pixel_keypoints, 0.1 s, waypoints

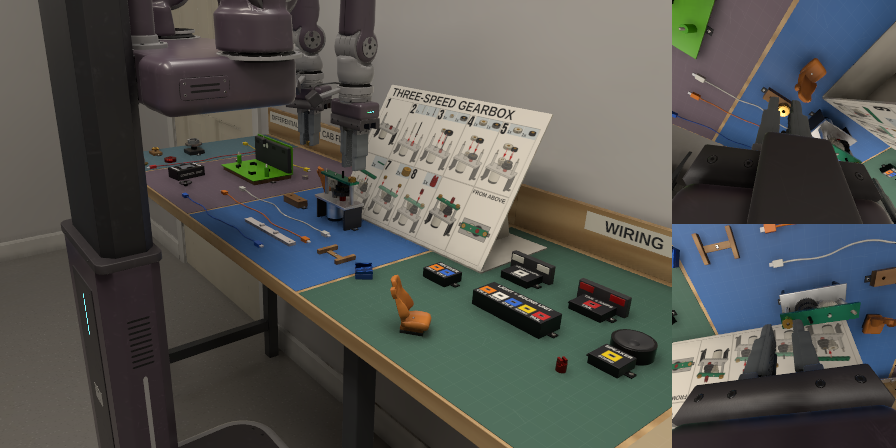R 35 -123 1215, -1 94 35, -59 -29 75, 23. L -61 -195 1404, 0 93 37, 87 18 -45, 15. Base. Camera 464, 1 -93 -36

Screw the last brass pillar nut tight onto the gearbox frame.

R526312472532407473517401473 L477298471481380473474378470 B500500500
